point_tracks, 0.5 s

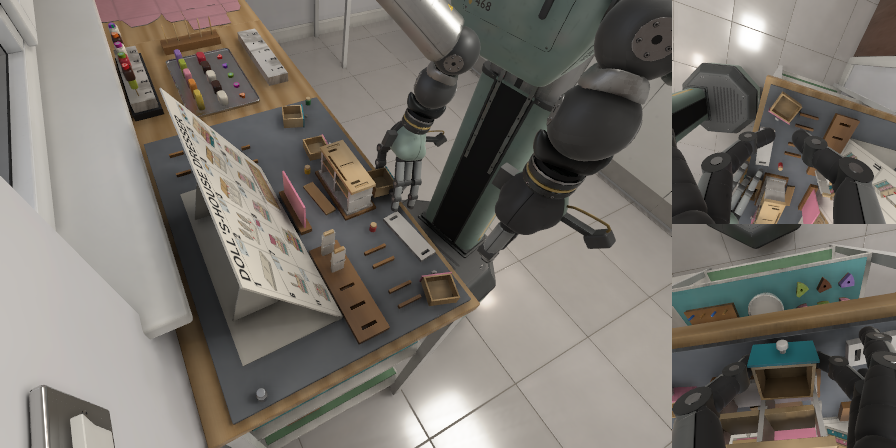R 116 -103 852, -29 64 71, 38 76 -53, 51, tips 0 -35 145, 23 79 145, 0 34 146, -23 82 144. L 240 35 556, -5 58 81, -76 50 -41, 16, tips 0 17 145, 23 -103 129, 0 -16 147, -23 -103 129. Base. Camera 1471, 5 -58 -81
0: (408.0, 135.5, 0.767)
1: (378.8, 167.3, 0.871)
2: (392.9, 188.9, 0.833)
3: (0.000, -0.035, 0.145)
4: (0.023, 0.079, 0.145)
5: (0.000, 0.034, 0.146)
6: (-0.023, 0.082, 0.144)
10: (535.0, 194.6, 0.458)
11: (488.8, 252.9, 0.548)
12: (502.9, 240.1, 0.563)
13: (0.000, 0.017, 0.145)
14: (0.023, -0.103, 0.129)
15: (0.000, -0.016, 0.147)
16: (-0.023, -0.103, 0.129)
base: (0.000, 0.000, 0.000)

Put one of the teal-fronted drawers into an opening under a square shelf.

0: (402.5, 138.1, 0.767)
1: (375.4, 171.8, 0.867)
2: (386.4, 189.0, 0.837)
3: (0.000, -0.024, 0.143)
4: (0.023, 0.080, 0.144)
5: (0.000, 0.017, 0.143)
6: (-0.023, 0.083, 0.143)
10: (534.6, 194.4, 0.459)
11: (488.6, 252.7, 0.549)
12: (502.6, 240.0, 0.563)
14: (0.023, -0.104, 0.129)
16: (-0.023, -0.102, 0.130)
